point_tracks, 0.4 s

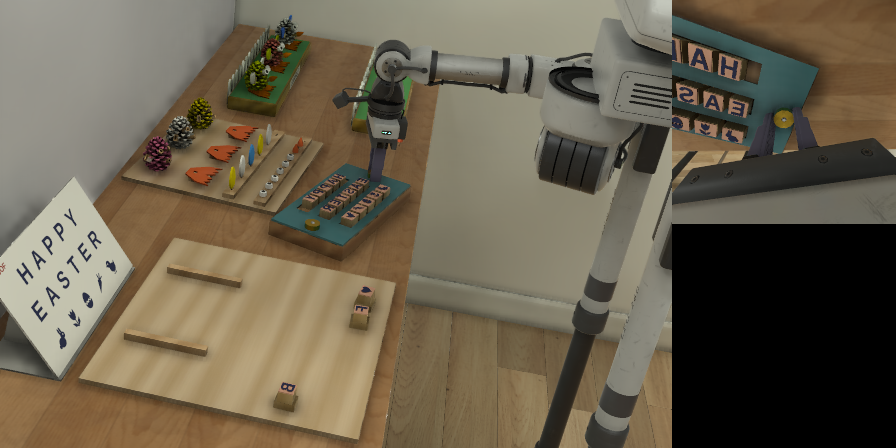R 75 -101 1911, -13 87 48, -7 -49 87, 26. Base. Camera 1661, 13 -87 -48
0: (383.3, 112.8, 1.853)
1: (375.2, 175.7, 1.891)
2: (372.7, 165.1, 1.931)
base: (0.000, 0.000, 0.000)

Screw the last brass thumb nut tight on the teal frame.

0: (383.5, 112.8, 1.853)
1: (368.2, 173.0, 1.897)
2: (379.6, 167.6, 1.925)
